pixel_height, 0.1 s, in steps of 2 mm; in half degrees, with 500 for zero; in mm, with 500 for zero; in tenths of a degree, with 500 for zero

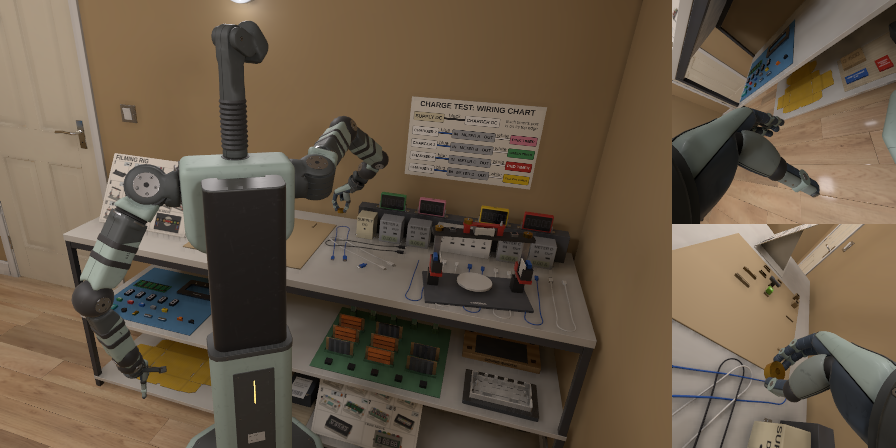R 43 690 1723, -1 100 1, -82 -1 57, 21, tips 13 22 104, 20 56 105, 5 56 105, -8 36 47. L -569 1091 1177, 1 100 2, 30 1 -95, 81, tips 13 10 103, 18 -89 104, 3 -90 105, -11 -90 102. Base. Camera 1620, 1 40 92, 100 -3 0

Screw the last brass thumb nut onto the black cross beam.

R339207465500500499485t501514496i499492498m500494498r500500500 L143383263500500499500t500500500 B497493494
